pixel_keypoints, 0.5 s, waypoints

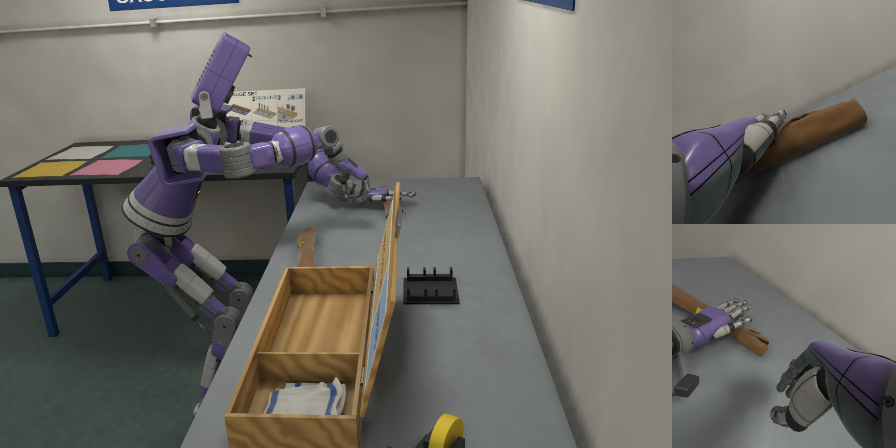R 56 -90 2002, -7 90 43, 100 7 2, 20, tips 15 29 124, 21 64 125, 4 64 125, -12 65 121. L 202 -32 2210, 57 80 17, -82 55 14, 29, tips 56 -104 74, 27 -143 96, 5 -154 102, -18 -145 98. Base. Camera 1628, -6 -93 -37

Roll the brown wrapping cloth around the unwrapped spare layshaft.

R520405500509457500524458500t500500500i501500500m501501501r500500500 L536447501548494501562481501t499500501i500500500m500500499r501500500 B500500500
